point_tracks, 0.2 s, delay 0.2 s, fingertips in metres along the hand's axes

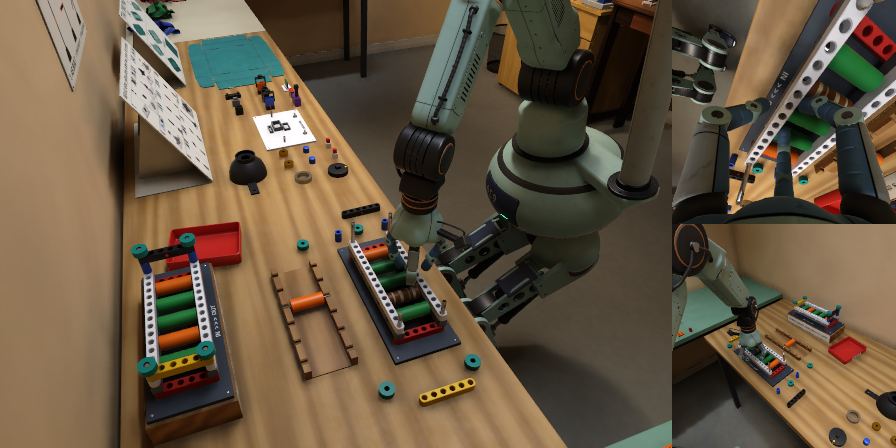R 144 83 893, 3 77 64, -95 23 -23, 37, tips 0 -27 147, 23 14 147, -23 13 147. Base. Camera 683, -3 -77 -64
0: (416.5, 217.4, 0.817)
1: (425.4, 263.4, 0.900)
2: (397.5, 270.9, 0.887)
3 thumb: (0.000, -0.027, 0.147)
4 index: (0.023, 0.014, 0.147)
5 middle: (-0.023, 0.013, 0.147)
base: (0.000, 0.000, 0.000)

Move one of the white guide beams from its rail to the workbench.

0: (419.7, 216.5, 0.819)
1: (427.7, 262.7, 0.901)
2: (401.0, 269.9, 0.889)
3 thumb: (0.000, -0.022, 0.147)
4 index: (0.023, 0.012, 0.146)
5 middle: (-0.022, 0.012, 0.146)
